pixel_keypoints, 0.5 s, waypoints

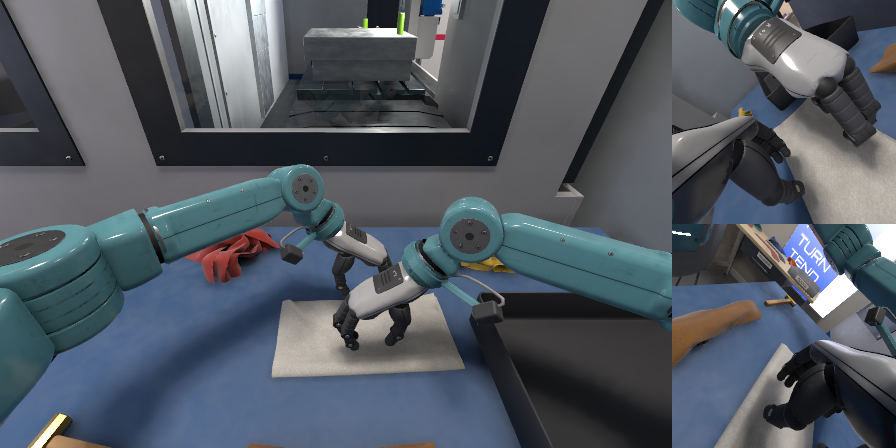R 55 173 471, 0 81 59, -100 1 -2, 38, tips 15 20 124, 21 74 126, 4 74 125. L 44 115 554, 0 81 58, -100 2 -3, 38, tips 15 -20 124, 21 -73 125, 4 -74 125. Base. Head 0 36. Camera 469, 0 -81 -58

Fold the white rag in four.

R537617553548692543515693543t500500500i500500500m500500500 L527543542509617537538616537t500500500m500500500
